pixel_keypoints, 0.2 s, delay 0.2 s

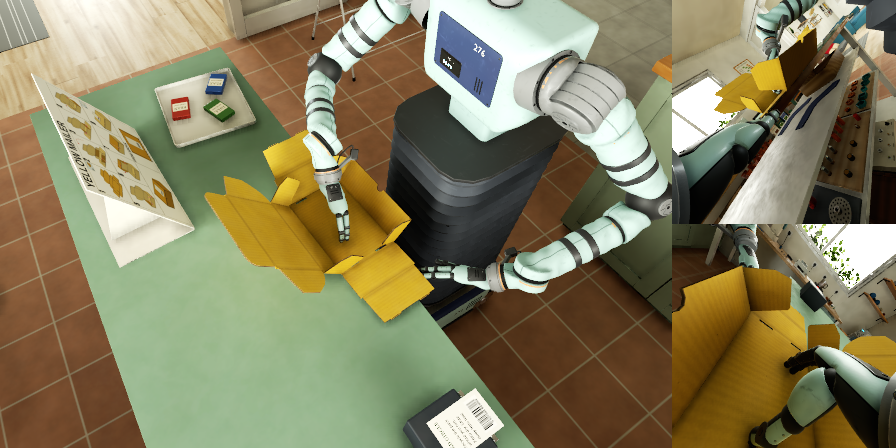R 8 -6 1144, 1 58 81, 25 79 -56, 81, tips 13 -7 103, 18 90 104, 3 90 105. L 266 150 1118, -38 48 79, 92 30 26, 25, tips 46 -87 62, 22 -121 81, 4 -129 86. Base. Camera 1775, -1 -56 -83

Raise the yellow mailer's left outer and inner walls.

R502453504497473504508521506t500501500i500500500m500497501 L634556460609590465595581468t499500500i501500501m500499499 B500500500
